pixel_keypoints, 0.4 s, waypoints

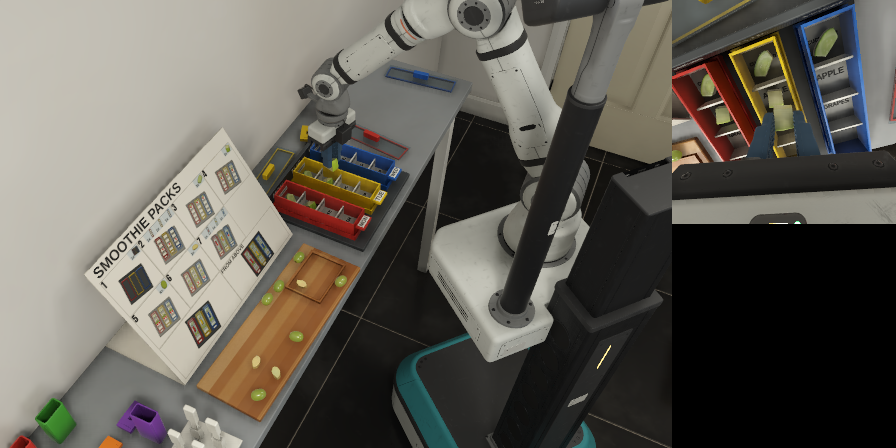R -10 -151 1530, -1 66 75, 65 -56 50, 20. Base. Camera 2003, 0 -66 -75

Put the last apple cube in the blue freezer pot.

R506316537501382536510371534 B500500500
